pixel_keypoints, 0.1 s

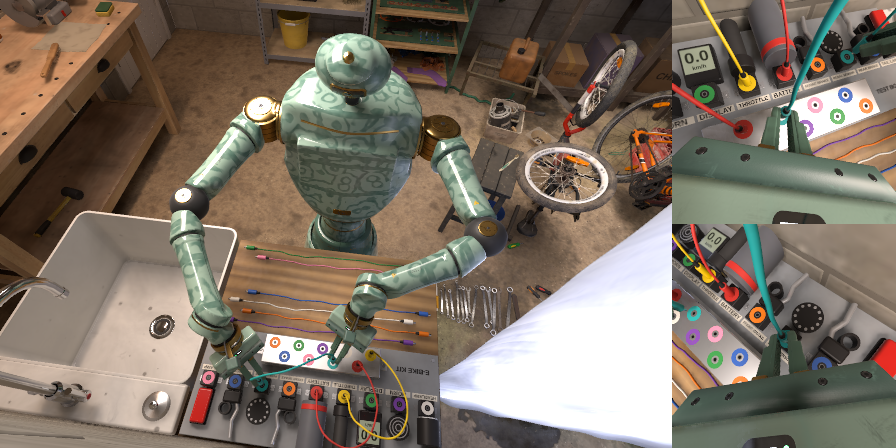R -191 373 845, 39 82 42, -73 56 -40, 11. L -1 330 872, -39 84 38, -80 -51 32, 11. Base. Camera 997, 3 -55 -83

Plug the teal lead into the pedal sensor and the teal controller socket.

R396678500424722497418731502 L518642500496691498502699502
